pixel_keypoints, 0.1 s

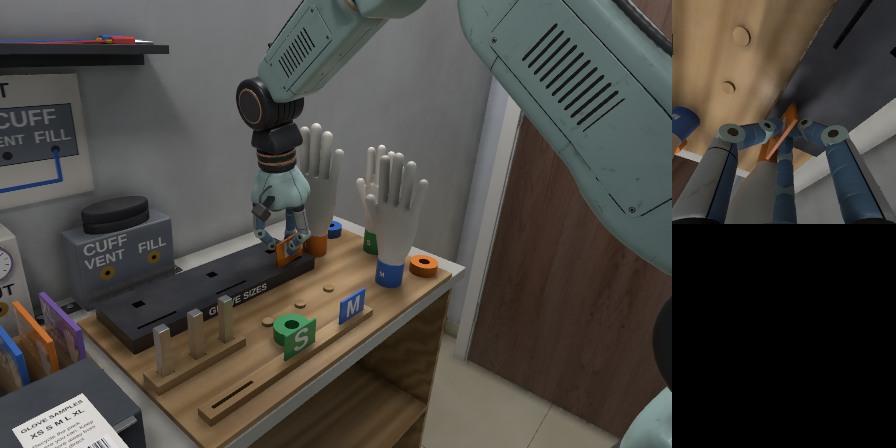R -84 38 791, 4 86 51, -75 -31 59, 1, tips 0 -10 145, 6 5 143, -6 5 143. Camera 424, 7 -91 -40

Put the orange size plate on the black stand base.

R443438516453536507446532503t500509495i492494494m508494494
